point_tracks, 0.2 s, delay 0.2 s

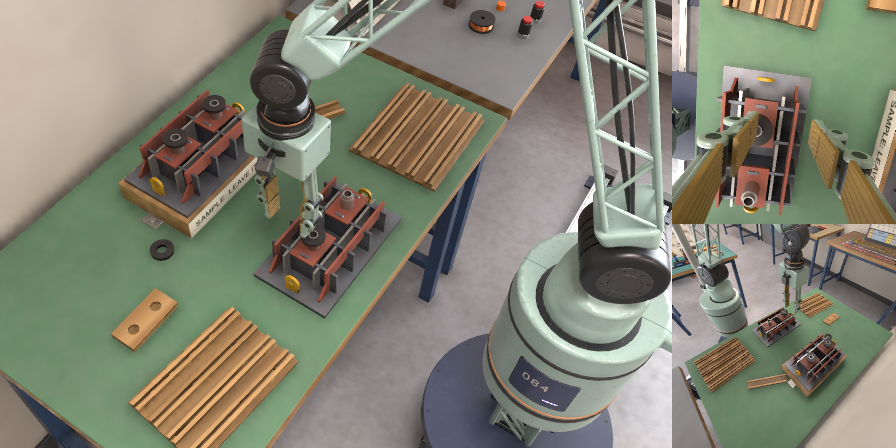R -85 -19 1282, -3 60 80, -83 -46 31, 66. Base. Camera 2001, 3 -60 -80
0: (287.0, 169.1, 1.186)
1: (307.9, 223.6, 1.269)
2: (269.5, 202.3, 1.295)
base: (0.000, 0.000, 0.000)

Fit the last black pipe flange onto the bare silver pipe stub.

0: (234.3, 174.7, 1.213)
1: (258.0, 227.7, 1.296)
2: (221.4, 206.8, 1.322)
